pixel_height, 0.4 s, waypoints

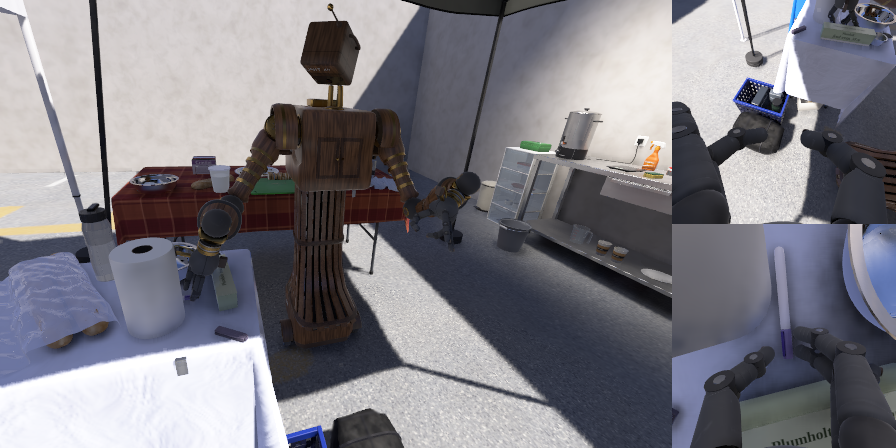R -379 551 737, -36 93 -2, -30 -9 95, 22, tips 0 -20 145, 23 20 146, 0 19 146, -23 98 133. L 291 387 867, -66 61 -43, -54 0 84, 34, tips 0 27 129, 23 -101 130, 0 -25 131, -23 -101 130. Camera 581, 2 39 92, 100 -6 0

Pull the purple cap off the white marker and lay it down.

R196286065491496514501t500500500i500500500m500500500r500504496 L420233194500500500500t500500500i500498499m500500501r500498499
